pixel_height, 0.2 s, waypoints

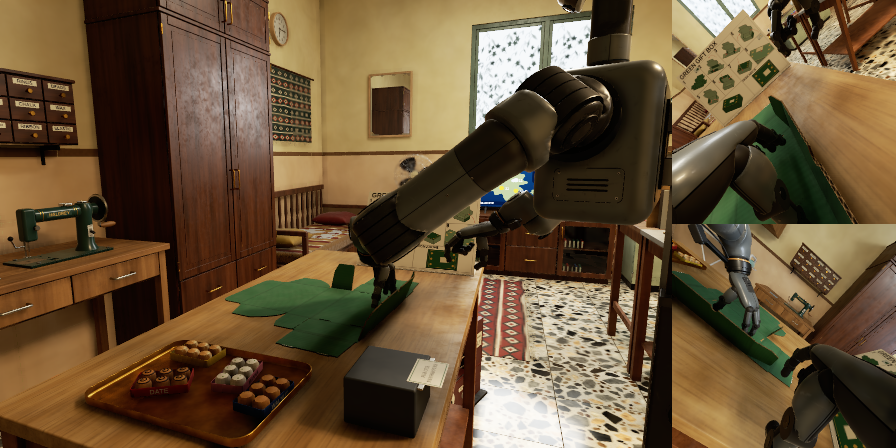R 359 301 1184, -21 97 9, -89 -23 40, 40, tips 17 8 118, 27 85 119, 6 44 75, -13 41 67. L 119 366 1088, -4 100 1, -43 -1 -90, 96, tips 17 13 122, 29 -105 124, 6 -107 124, -18 -107 121. Camera 400, 0 15 99, 100 1 0

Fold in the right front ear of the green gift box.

R462262099500500500501t500500500i500501500m500500499r500500499 L367293032507500514500t500500500i500499500m500501500r500500500
